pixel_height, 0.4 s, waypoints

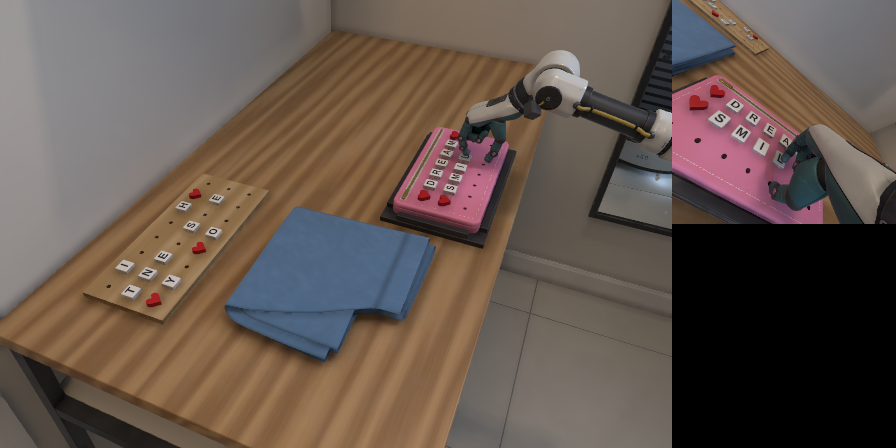R 296 645 979, -3 100 2, -91 -3 42, 18, tips 15 23 125, 15 69 124, 6 43 74, -10 40 66, -21 39 60. Base. Camera 710, 0 65 76, 100 0 0

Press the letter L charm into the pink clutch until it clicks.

R477160045498500498501t500500500i500501501m500501499r500500499l500500500 B500500500
